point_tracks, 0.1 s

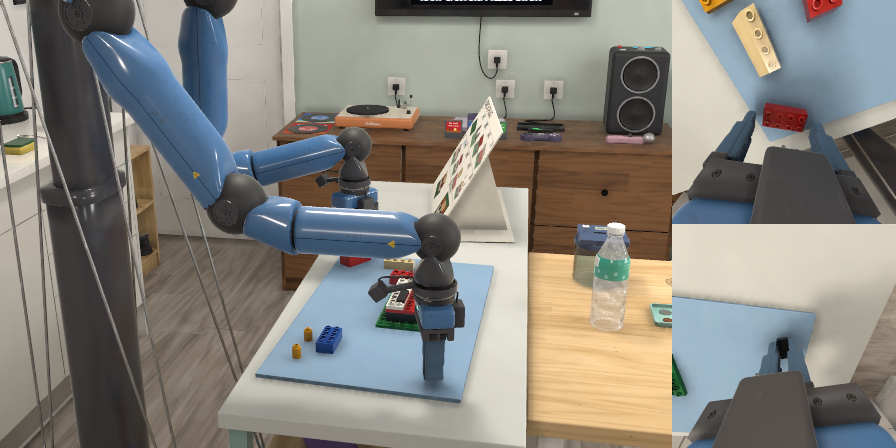R 155 231 1331, 2 94 33, 4 33 -94, 15. L 42 45 1820, 2 94 33, -76 23 -61, 77. Base. Camera 700, -2 -94 -33
0: (433.3, 299.2, 1.291)
1: (430.3, 362.4, 1.348)
2: (433.6, 373.2, 1.315)
10: (353.6, 191.0, 1.780)
11: (337.6, 249.1, 1.791)
12: (370.7, 238.0, 1.850)
base: (0.000, 0.000, 0.000)

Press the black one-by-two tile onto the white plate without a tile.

0: (430.7, 271.4, 1.312)
1: (427.1, 335.9, 1.365)
2: (431.8, 343.5, 1.340)
10: (353.5, 190.9, 1.781)
11: (337.5, 249.0, 1.791)
12: (370.6, 238.0, 1.850)
